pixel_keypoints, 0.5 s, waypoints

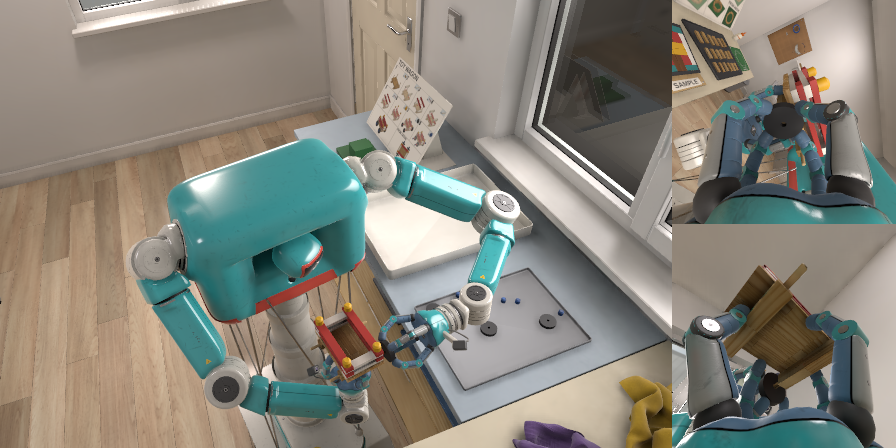R 26 256 1046, -7 -73 -68, 48 57 -67, 93, tips 0 -53 123, 39 0 123, 0 53 123, -41 0 124. L 108 250 1037, -87 38 -31, 12 -45 -89, 38, tips 0 25 123, 26 0 122, 0 -26 122, -26 0 122. Base. Camera 1203, -6 -73 -68

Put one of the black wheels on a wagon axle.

R514735500500662495524716504t500541489i451500471m500445480r549500472 L596650496550686503546693490t500487495i484500494m500518493r516500494 B500500500
